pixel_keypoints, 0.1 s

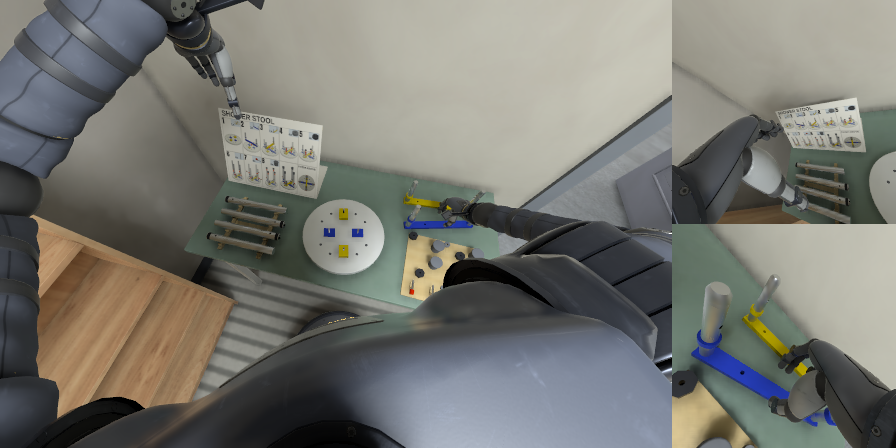R 418 -25 867, 0 47 88, -2 -88 47, 44, tips 15 17 124, 23 76 126, 7 76 125, -10 40 66, -21 39 60. L -211 -263 457, 0 47 88, 34 83 -44, 96, tips 15 12 123, 21 -106 124, 4 -106 125, -13 -107 122, -28 -104 102. Base. Head -20 62. Camera 820, 0 -47 -88

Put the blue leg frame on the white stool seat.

R617471536604504536601486528t500500500i500500499m500500500l500500500 L365195501 B500500500 E501500
